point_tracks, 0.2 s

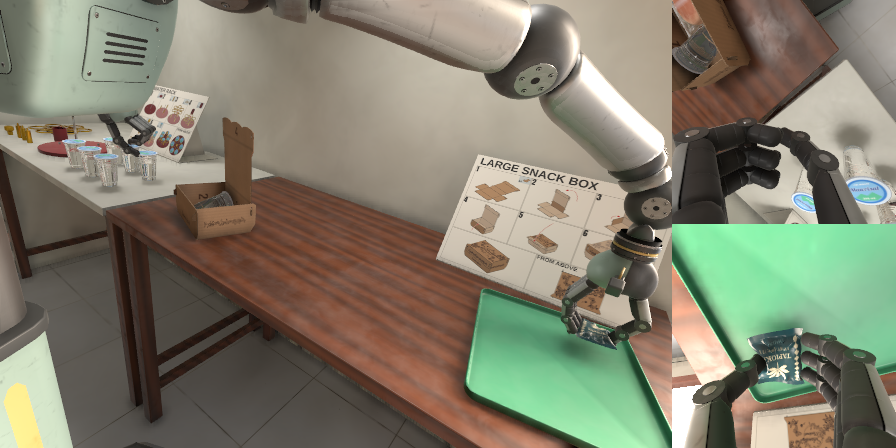R 457 184 613, -13 92 38, -75 -34 57, 39, tips 0 -29 145, 23 28 147, 0 27 147, -23 27 147. L -563 -206 970, 17 86 48, -98 20 -2, 0, tips 0 0 145, 23 -11 108, 0 -11 108, -23 -11 108. Base. Camera 400, 13 -92 -38
0: (622.9, 268.1, 0.568)
1: (613.0, 335.5, 0.597)
2: (574.2, 318.7, 0.630)
3: (0.000, -0.029, 0.145)
4: (0.023, 0.028, 0.147)
5: (0.000, 0.027, 0.147)
6: (-0.023, 0.027, 0.147)
10: (113.9, 105.7, 0.913)
11: (130.6, 150.3, 0.970)
12: (137.6, 148.9, 0.970)
13: (0.000, 0.000, 0.145)
14: (0.023, -0.011, 0.108)
15: (0.000, -0.011, 0.108)
16: (-0.023, -0.011, 0.108)
base: (0.000, 0.000, 0.000)

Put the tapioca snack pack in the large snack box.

0: (593.4, 248.4, 0.593)
1: (584.2, 313.8, 0.622)
2: (548.4, 299.6, 0.652)
4: (0.023, 0.028, 0.146)
10: (113.9, 105.8, 0.914)
11: (130.6, 150.4, 0.970)
12: (137.7, 149.0, 0.971)
